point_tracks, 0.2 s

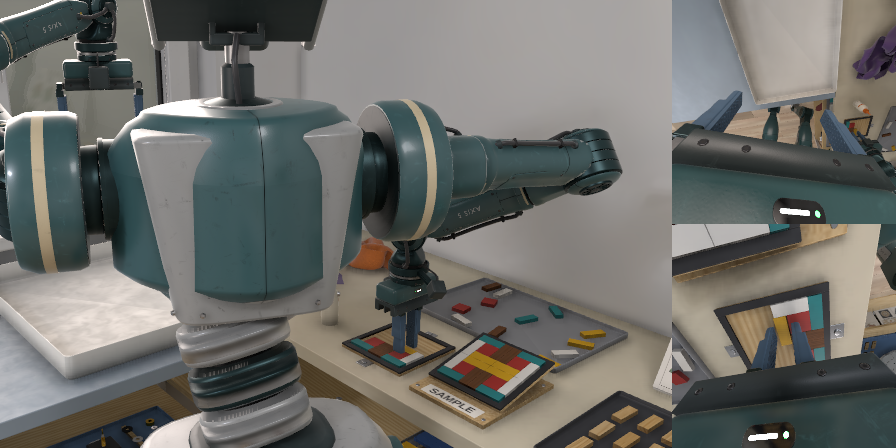R 122 209 1291, -1 95 30, -75 19 -63, 22. L -406 -162 1280, -1 95 30, 95 -8 30, 110. Base. Camera 611, 1 -95 -30
0: (407.1, 278.2, 1.254)
1: (412.6, 338.2, 1.304)
2: (396.1, 345.1, 1.278)
10: (96.5, 59.7, 1.243)
11: (140.7, 128.3, 1.299)
12: (62.7, 131.5, 1.260)
base: (0.000, 0.000, 0.000)

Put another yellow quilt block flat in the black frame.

0: (408.3, 273.1, 1.252)
1: (414.8, 332.8, 1.304)
2: (396.0, 340.7, 1.274)
